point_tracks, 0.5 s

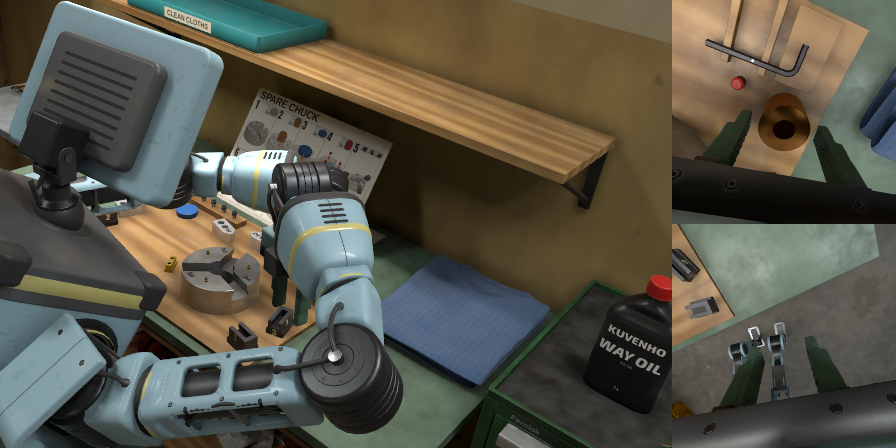R -71 128 1086, -11 86 50, 63 45 -63, 45. L -35 113 1464, -11 86 50, 85 35 -40, 68. Base. Camera 893, 11 -86 -50
0: (295.2, 240.0, 1.026)
1: (276.5, 295.7, 1.107)
2: (301.5, 317.9, 1.065)
10: (324.4, 228.2, 1.403)
11: (336.2, 286.0, 1.446)
12: (300.5, 269.9, 1.481)
base: (0.000, 0.000, 0.000)

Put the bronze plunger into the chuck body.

0: (295.3, 240.0, 1.027)
1: (276.6, 295.7, 1.107)
2: (301.6, 317.9, 1.066)
10: (324.5, 228.4, 1.403)
11: (330.9, 283.8, 1.451)
12: (305.6, 272.4, 1.476)
